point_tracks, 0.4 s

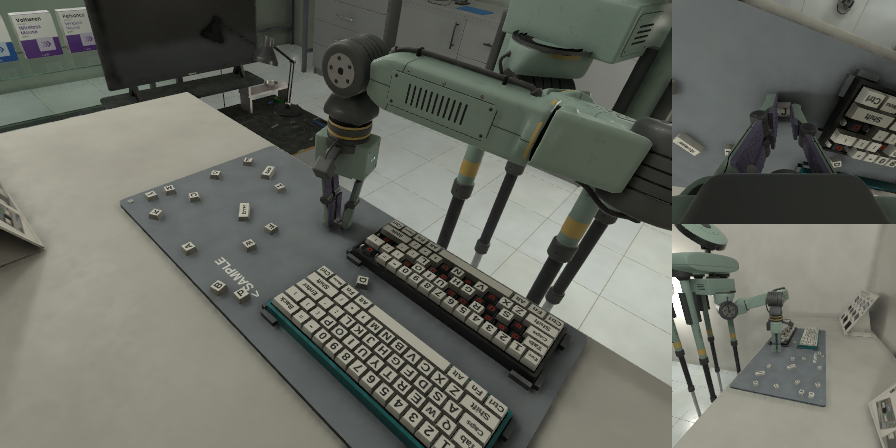R 7 -15 676, -8 78 62, 88 35 -32, 16. Camera 440, 8 -78 -62
0: (345.9, 150.2, 0.601)
1: (329.6, 210.2, 0.682)
2: (348.3, 217.4, 0.671)

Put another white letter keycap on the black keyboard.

0: (350.5, 135.9, 0.583)
1: (333.5, 200.0, 0.662)
2: (352.1, 205.8, 0.654)
